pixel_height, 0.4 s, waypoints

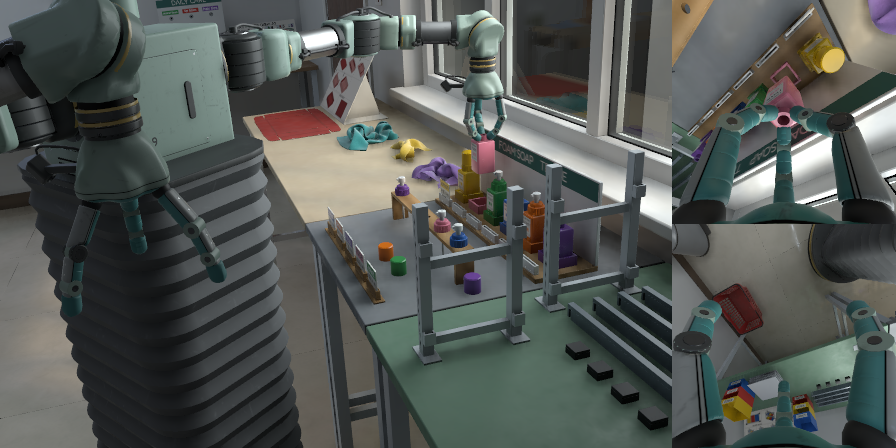R -231 287 632, 0 100 0, 65 0 76, 142, tips 0 -82 147, 71 41 147, -71 41 147. L 315 424 1559, -1 100 0, -7 0 100, 16, tips 0 16 146, 14 -8 147, -14 -8 146. Base. Camera 620, -3 37 93, 100 9 0

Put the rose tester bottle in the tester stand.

R142269334500500500500 L482158132500500499485t500488494i483509490m517507491 B500500500
